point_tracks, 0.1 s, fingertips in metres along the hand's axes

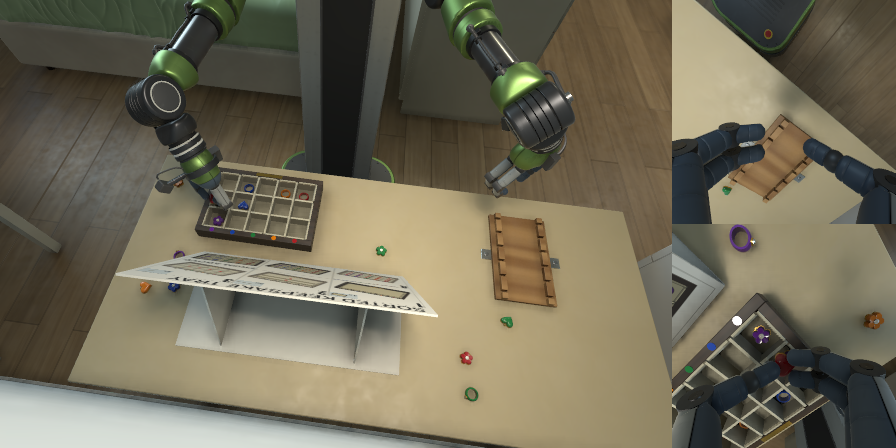R -260 -55 793, -5 46 89, -71 -64 29, 7, tips 0 -13 130, 12 12 131, -12 11 131. L 355 -80 763, -3 48 88, 90 -37 24, 36, tips 0 27 130, 12 -26 131, -12 -26 131. Base. Camera 730, 3 -48 -88
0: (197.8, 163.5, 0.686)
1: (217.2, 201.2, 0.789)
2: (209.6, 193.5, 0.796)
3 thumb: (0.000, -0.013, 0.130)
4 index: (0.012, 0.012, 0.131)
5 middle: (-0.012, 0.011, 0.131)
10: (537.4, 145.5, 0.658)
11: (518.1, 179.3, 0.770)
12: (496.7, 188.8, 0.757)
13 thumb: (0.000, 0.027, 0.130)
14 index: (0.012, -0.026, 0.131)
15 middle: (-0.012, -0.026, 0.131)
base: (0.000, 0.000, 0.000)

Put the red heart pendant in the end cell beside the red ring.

0: (206.4, 163.7, 0.686)
1: (224.7, 199.4, 0.791)
2: (216.1, 196.5, 0.793)
3 thumb: (0.000, -0.009, 0.127)
4 index: (0.012, 0.008, 0.129)
5 middle: (-0.012, 0.008, 0.129)
10: (537.4, 145.7, 0.658)
11: (518.1, 179.4, 0.770)
12: (496.7, 188.9, 0.757)
